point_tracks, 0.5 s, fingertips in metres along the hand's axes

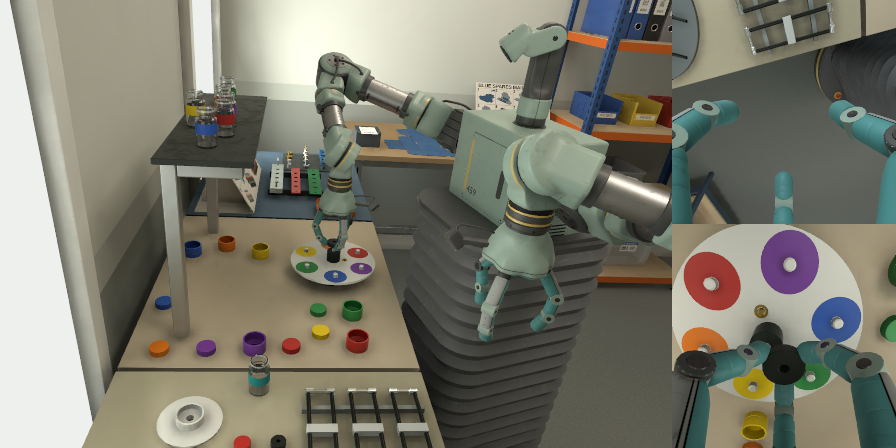R -3 46 1290, -8 90 43, -61 30 -73, 28, tips 0 -22 146, 18 11 146, -20 12 145. L 245 136 736, -7 89 45, -34 -44 83, 85, tips 0 50 147, 44 -25 147, -44 -25 147. Base. Camera 1539, 7 -89 -44
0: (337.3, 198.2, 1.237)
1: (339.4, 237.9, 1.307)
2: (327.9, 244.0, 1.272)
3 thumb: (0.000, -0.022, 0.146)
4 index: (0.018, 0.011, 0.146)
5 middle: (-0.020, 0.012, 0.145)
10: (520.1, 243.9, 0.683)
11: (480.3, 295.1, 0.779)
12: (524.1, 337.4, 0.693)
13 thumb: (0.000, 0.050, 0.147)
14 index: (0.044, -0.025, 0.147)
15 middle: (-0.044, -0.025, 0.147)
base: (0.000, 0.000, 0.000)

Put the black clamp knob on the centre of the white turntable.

0: (337.3, 195.4, 1.253)
1: (337.5, 235.3, 1.319)
2: (330.1, 239.7, 1.294)
3 thumb: (0.000, -0.009, 0.140)
4 index: (0.000, -0.001, 0.136)
5 middle: (-0.003, 0.005, 0.137)
10: (519.8, 244.2, 0.682)
11: (480.0, 295.4, 0.779)
12: (524.1, 337.9, 0.692)
13 thumb: (0.000, 0.051, 0.146)
14 index: (0.044, -0.026, 0.146)
15 middle: (-0.044, -0.026, 0.146)
